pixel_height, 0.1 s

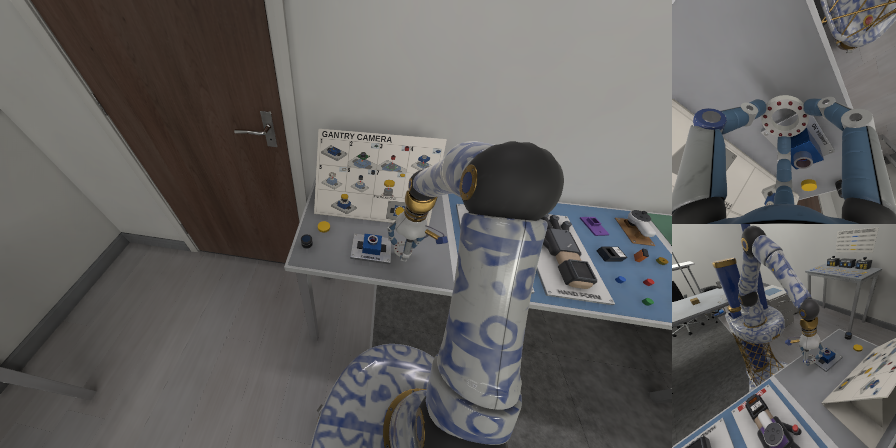R 210 660 475, 0 100 0, -95 0 -30, 49, tips 0 -31 146, 29 17 146, -29 17 146. Base. Camera 726, 0 76 65, 100 0 0

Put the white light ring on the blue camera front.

R386237084500479500485t500509497i491494497m511493497 B500500500
